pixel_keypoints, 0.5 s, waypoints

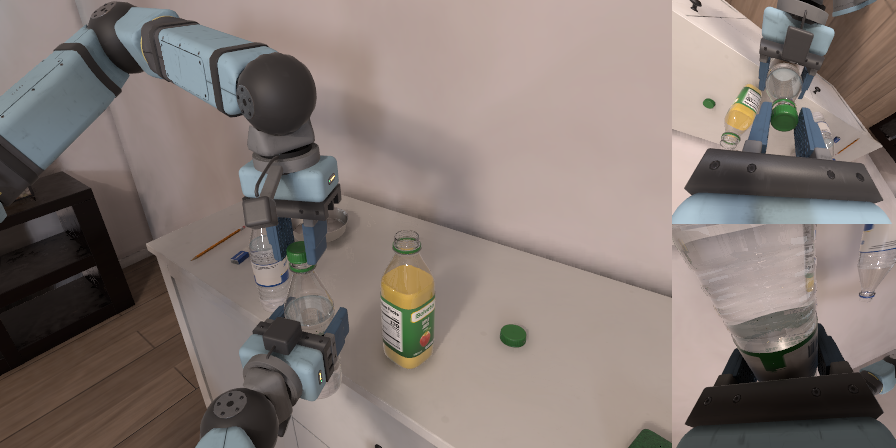R -27 124 579, 40 -47 79, -91 -12 39, 63. L -42 25 515, 9 88 47, -94 -8 33, 31. Camera 538, -9 -88 -47

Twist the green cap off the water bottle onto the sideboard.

R431741499506646502453629498 L447374494443527480481521510
